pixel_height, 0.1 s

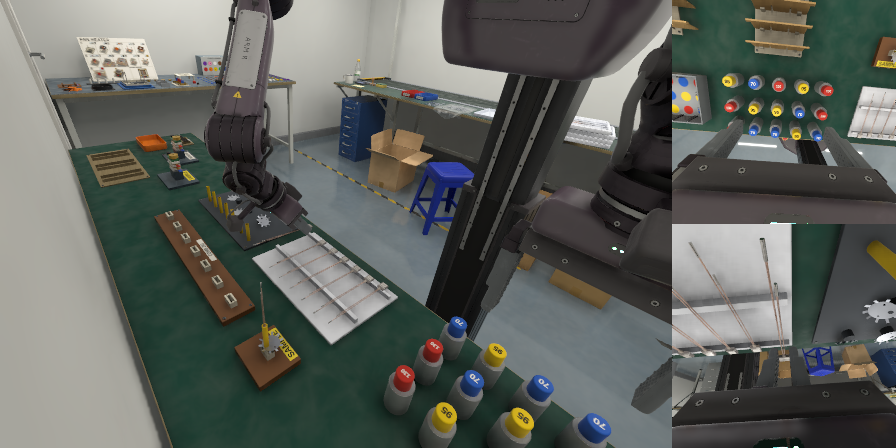R -52 389 581, 45 80 40, -66 0 75, 14. L 209 214 166, 0 100 0, -65 0 76, 110. Base. Camera 430, 3 54 84, 100 -6 0

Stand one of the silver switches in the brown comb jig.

R285216061487501515495 L559337216500500500500 B500500500
